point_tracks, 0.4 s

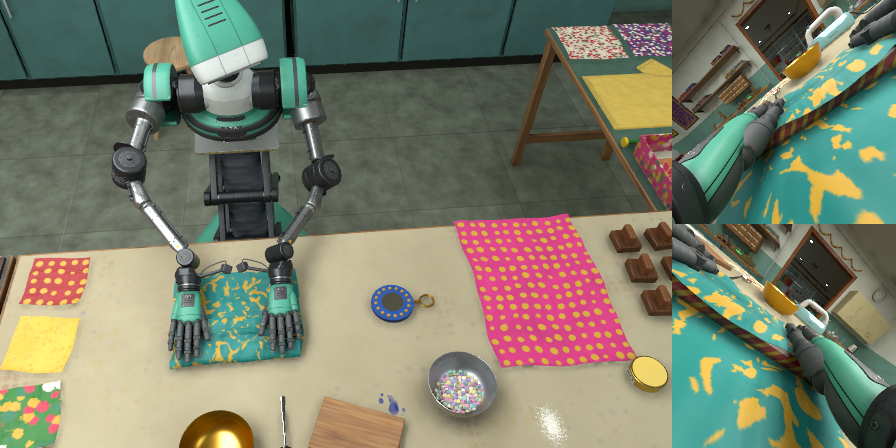R -365 313 1639, 3 93 35, 9 35 -93, 29, tips 52 105 74, 26 144 96, 4 154 102, -18 145 97, -40 122 85. L -154 298 1657, 3 93 35, -9 -35 93, 30, tips 56 -103 74, 27 -144 97, 4 -153 102, -18 -145 98, -40 -123 85. Base. Camera 2270, 1 -66 -75
0: (191.4, 301.2, 1.597)
1: (197.7, 336.9, 1.662)
2: (195.5, 346.6, 1.616)
3: (0.052, 0.105, 0.074)
4: (0.026, 0.144, 0.096)
5: (0.004, 0.154, 0.102)
6: (-0.018, 0.145, 0.097)
7: (-0.040, 0.122, 0.085)
10: (274.5, 294.6, 1.615)
11: (277.2, 330.0, 1.681)
12: (277.3, 339.7, 1.634)
13: (0.056, -0.103, 0.074)
14: (0.027, -0.144, 0.097)
15: (0.004, -0.153, 0.102)
16: (-0.018, -0.145, 0.098)
17: (-0.040, -0.123, 0.085)
base: (0.000, 0.000, 0.000)

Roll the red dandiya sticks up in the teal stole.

0: (191.3, 302.0, 1.596)
1: (197.5, 337.7, 1.661)
2: (195.4, 347.5, 1.615)
3: (0.054, 0.104, 0.074)
5: (0.004, 0.153, 0.101)
7: (-0.040, 0.123, 0.085)
10: (274.3, 295.8, 1.615)
11: (277.3, 331.1, 1.681)
12: (277.4, 340.9, 1.634)
13: (0.055, -0.104, 0.075)
16: (-0.017, -0.145, 0.098)
